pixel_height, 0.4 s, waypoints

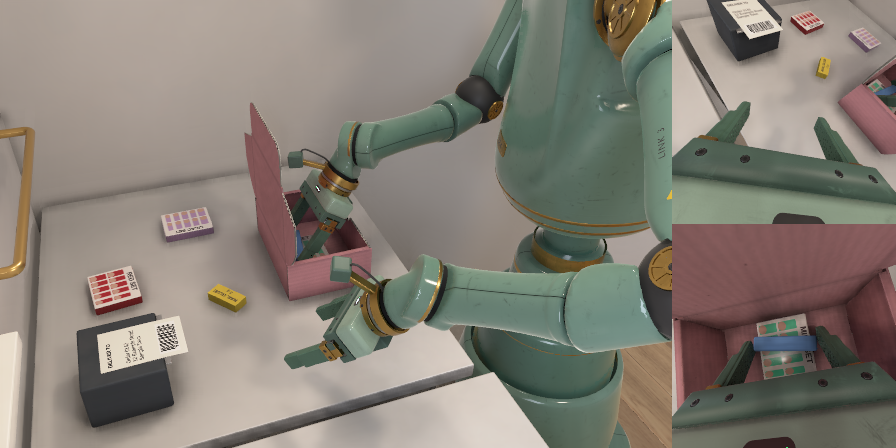R -67 674 913, -53 82 -20, -35 0 94, 86. L -32 624 628, -71 64 30, 39 0 92, 90. Base. Camera 712, 0 57 82, 100 0 0

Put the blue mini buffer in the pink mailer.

R297240037500500500514 L310334088 B500500500
